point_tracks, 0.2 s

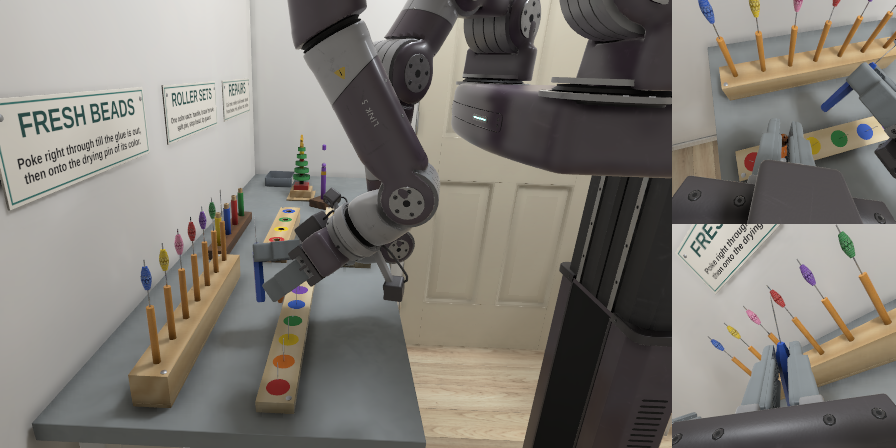R -122 47 696, -98 8 -20, -19 15 97, 14. L -77 84 581, -71 54 45, 40 -22 89, 11. Base. Camera 421, 3 -94 -34
0: (332.2, 245.0, 0.720)
1: (259.9, 251.1, 0.679)
2: (259.6, 252.8, 0.712)
10: (342.2, 238.9, 0.526)
11: (284.0, 281.2, 0.594)
12: (272.1, 289.1, 0.567)
base: (0.000, 0.000, 0.000)

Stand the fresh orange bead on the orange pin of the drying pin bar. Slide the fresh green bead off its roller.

0: (332.4, 245.2, 0.720)
1: (260.0, 251.5, 0.686)
2: (259.8, 252.5, 0.705)
10: (347.7, 263.6, 0.544)
11: (284.2, 300.0, 0.604)
12: (278.0, 306.7, 0.586)
